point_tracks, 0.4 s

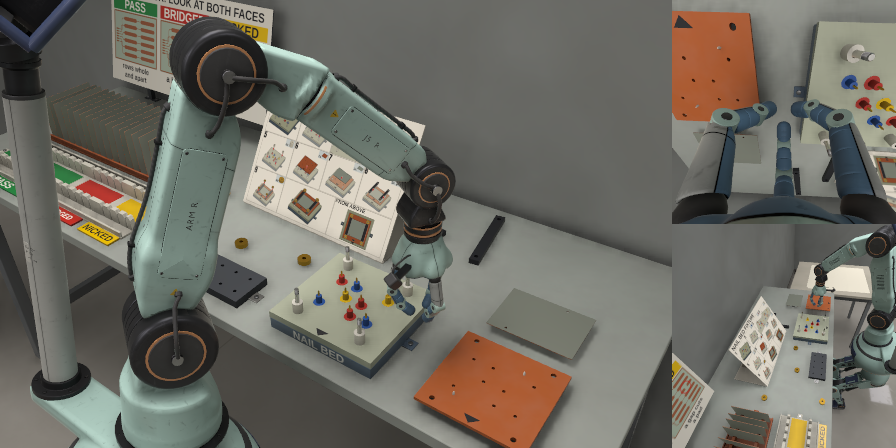R 144 141 1098, 6 84 54, -41 -47 78, 20, tips 0 -18 146, 15 9 146, -16 9 147. Base. Camera 853, -4 -83 -56
0: (421.4, 248.4, 1.033)
1: (426.7, 313.8, 1.082)
2: (414.5, 300.1, 1.114)
3: (0.000, -0.018, 0.146)
4: (0.015, 0.009, 0.146)
5: (-0.016, 0.009, 0.147)
base: (0.000, 0.000, 0.000)

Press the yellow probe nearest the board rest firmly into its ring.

0: (393.4, 224.5, 1.105)
1: (398.6, 286.2, 1.156)
2: (387.5, 273.5, 1.188)
3: (0.000, -0.018, 0.147)
4: (0.016, 0.009, 0.146)
